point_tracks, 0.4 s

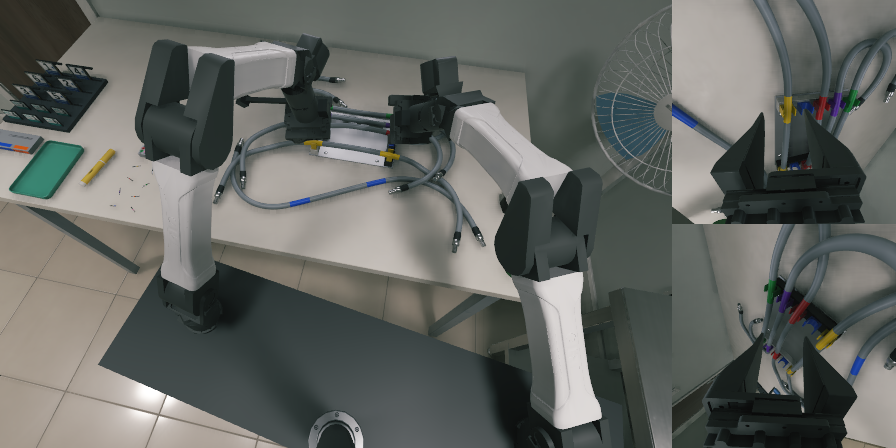R 180 -242 789, -33 -20 92, 2 98 22, 50. L -95 -226 807, 13 21 97, 5 -98 20, 50. Camera 707, 0 -46 -89
0: (442.2, 116.9, 0.678)
1: (410.9, 106.5, 0.782)
2: (410.0, 136.9, 0.797)
10: (281.9, 103.1, 0.690)
11: (297.3, 117.5, 0.814)
12: (295.0, 143.9, 0.800)

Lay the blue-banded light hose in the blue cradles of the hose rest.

0: (433.4, 130.2, 0.664)
1: (402.3, 127.8, 0.777)
2: (404.5, 157.5, 0.780)
10: (270.6, 133.3, 0.660)
11: (286.9, 146.0, 0.784)
12: (286.5, 173.4, 0.766)
